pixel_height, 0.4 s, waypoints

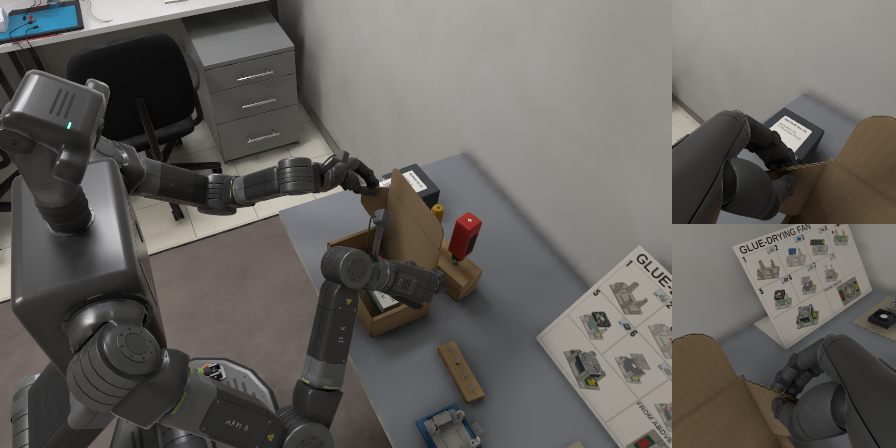R 191 841 585, 39 69 61, 85 -1 -53, 0, tips 15 44 122, 23 56 124, 6 56 124, -10 42 56, -22 42 51. L 90 843 817, 71 69 -12, -18 1 -98, 0, tips 15 -43 121, 24 -54 124, 6 -57 125, -10 -42 56, -22 -42 51. Base. Camera 1033, 0 76 65, 100 -1 0

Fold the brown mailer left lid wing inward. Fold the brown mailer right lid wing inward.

R408273176512517477500t504524488i497485494m499485493r500501499l500500500 L365206175508484476500t506477489i497513494m499516492r500500500l501500501 B500500500
